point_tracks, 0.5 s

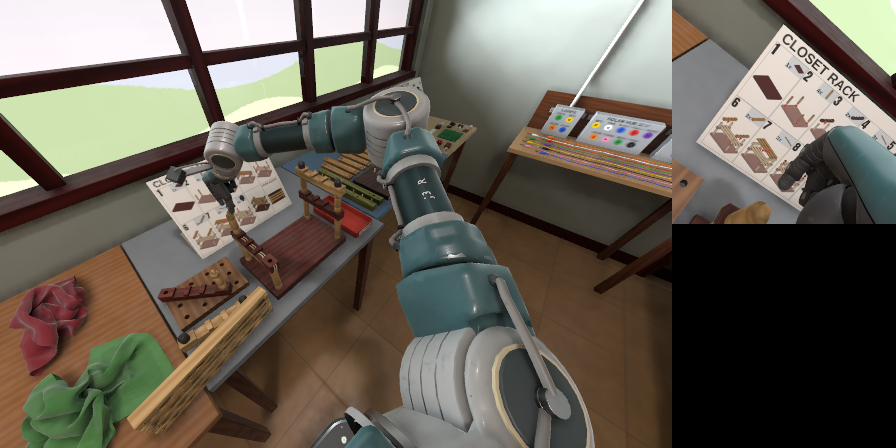R -302 -52 625, 0 72 69, -75 -46 48, 21, tips 15 22 124, 15 72 125, 6 43 74, -10 40 66, -22 39 60. Base. Camera 670, 0 -71 -70
0: (207.8, 165.0, 0.541)
1: (228.9, 207.3, 0.615)
2: (221.2, 201.1, 0.634)
3: (0.015, 0.022, 0.124)
4: (0.015, 0.072, 0.125)
5: (0.006, 0.043, 0.074)
6: (-0.010, 0.040, 0.066)
7: (-0.022, 0.039, 0.060)
base: (0.000, 0.000, 0.000)

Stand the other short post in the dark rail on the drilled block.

0: (212.9, 177.5, 0.564)
1: (232.4, 216.7, 0.638)
2: (225.2, 210.7, 0.657)
3: (0.015, 0.024, 0.124)
4: (0.015, 0.070, 0.125)
5: (0.006, 0.043, 0.075)
